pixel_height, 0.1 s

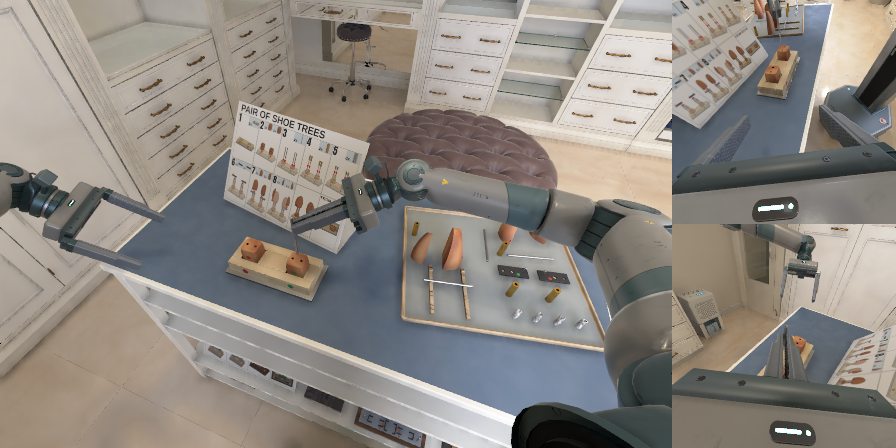R -80 495 470, -92 38 -12, -12 4 99, 5. L -425 545 475, 79 62 2, 2 0 -100, 128. Base. Head -19 46. Camera 679, 0 72 69, 100 0 0

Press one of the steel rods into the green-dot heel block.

R293229176503499505495 L147238134500500500500 B500500500
